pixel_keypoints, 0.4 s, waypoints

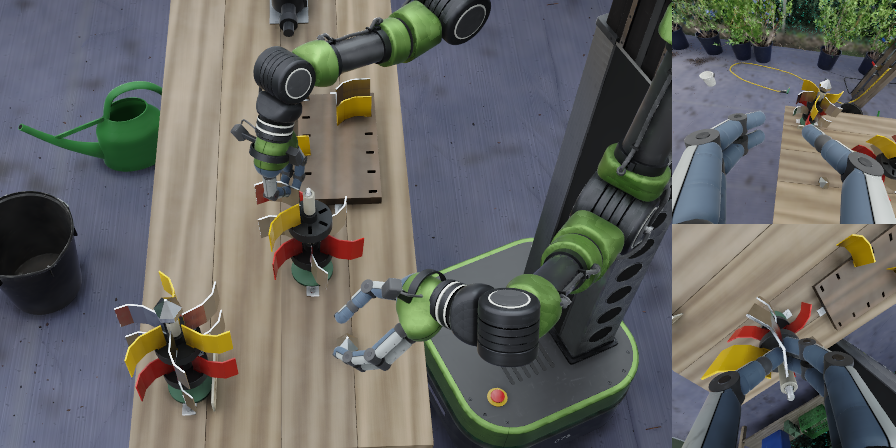R -83 -64 1630, 13 49 86, 47 -80 38, 0, tips 0 -7 144, 12 6 146, -12 7 146. L 15 147 1260, -82 37 43, -7 -82 57, 40, tips 0 29 145, 12 -28 147, -12 -28 147. Base. Camera 1543, -1 -57 -82

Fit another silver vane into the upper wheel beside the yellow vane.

R438397504447462504453443505t500522487i500478488m500479489 L588618500509635499512691501t500499500i500500500m500501500 B500500500
